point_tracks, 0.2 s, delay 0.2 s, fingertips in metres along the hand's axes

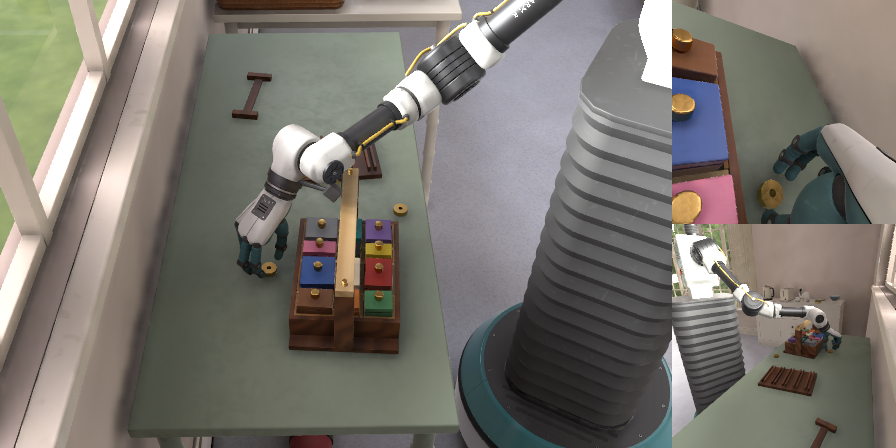R -126 70 1359, 0 72 70, -68 51 -53, 37, tips 15 21 124, 24 72 126, 6 73 125, -10 40 66, -21 39 60. Base. Camera 1030, 0 -71 -70
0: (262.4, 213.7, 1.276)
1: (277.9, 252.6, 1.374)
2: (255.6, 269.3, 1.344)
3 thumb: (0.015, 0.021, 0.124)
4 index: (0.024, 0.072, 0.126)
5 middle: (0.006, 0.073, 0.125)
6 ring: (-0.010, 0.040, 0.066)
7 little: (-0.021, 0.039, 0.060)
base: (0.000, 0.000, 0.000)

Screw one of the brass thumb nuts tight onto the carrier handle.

0: (262.6, 219.7, 1.284)
1: (275.2, 259.9, 1.379)
2: (258.4, 272.5, 1.357)
3 thumb: (0.015, 0.027, 0.124)
4 index: (0.024, 0.062, 0.126)
5 middle: (0.006, 0.066, 0.125)
6 ring: (-0.010, 0.040, 0.065)
